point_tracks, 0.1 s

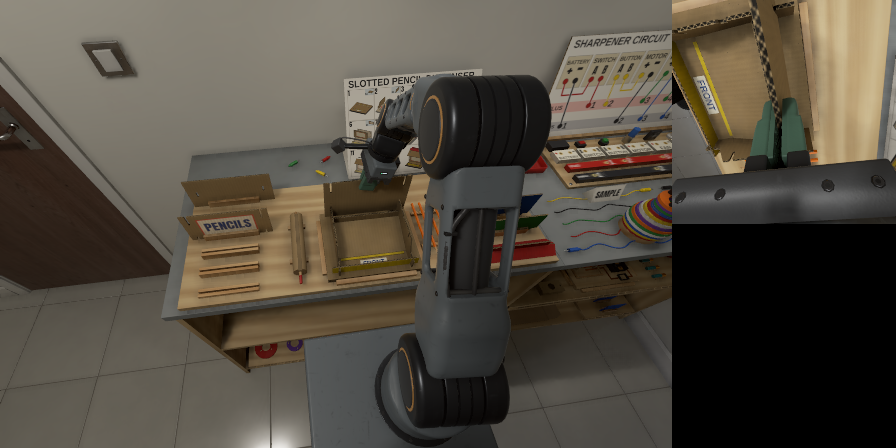R 77 -100 770, -25 58 77, -13 -81 56, 3. Base. Head -8 55. Camera 753, 0 -57 -82
0: (384.1, 145.9, 0.678)
1: (366.8, 186.3, 0.764)
2: (365.1, 179.5, 0.777)
base: (0.000, 0.000, 0.000)
head: (-0.141, 0.959)

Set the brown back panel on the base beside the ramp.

0: (383.8, 147.7, 0.682)
1: (366.5, 187.3, 0.769)
2: (365.0, 181.3, 0.780)
head: (-0.142, 0.959)
